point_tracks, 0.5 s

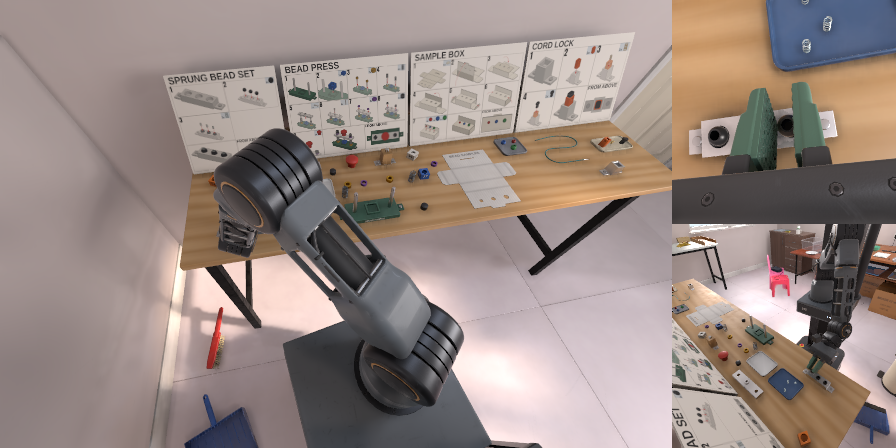R -245 -26 816, -14 -32 94, 98 -15 10, 15. Camera 703, 0 -58 -81
0: (242.5, 228.1, 0.704)
1: (243.0, 214.9, 0.814)
2: (255.5, 213.0, 0.818)

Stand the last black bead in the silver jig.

0: (244.0, 230.4, 0.714)
1: (241.8, 217.4, 0.824)
2: (259.4, 214.8, 0.829)
